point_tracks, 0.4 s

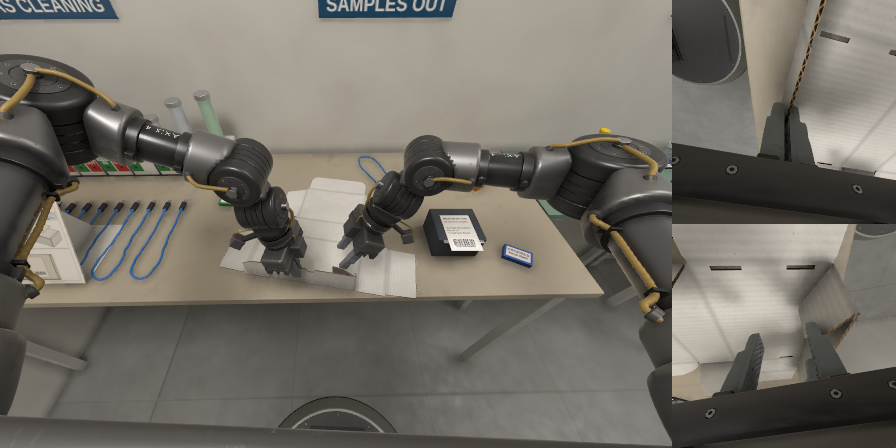R 19 72 627, -47 61 64, 8 75 -65, 45. L -92 109 613, 18 66 73, 18 -75 64, 2. Base. Head 2 49. Camera 592, 0 -65 -76
0: (370.8, 222.9, 0.550)
1: (341.5, 242.5, 0.648)
2: (344.3, 264.9, 0.606)
10: (278.3, 237.8, 0.526)
11: (296.9, 265.4, 0.620)
12: (294.3, 273.7, 0.606)
base: (0.000, 0.000, 0.000)
head: (0.036, 0.862)

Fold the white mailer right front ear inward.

0: (376.0, 192.4, 0.557)
1: (354.0, 216.9, 0.668)
2: (356.0, 243.1, 0.606)
10: (279.5, 241.5, 0.537)
11: (297.1, 268.9, 0.630)
12: (294.8, 276.2, 0.617)
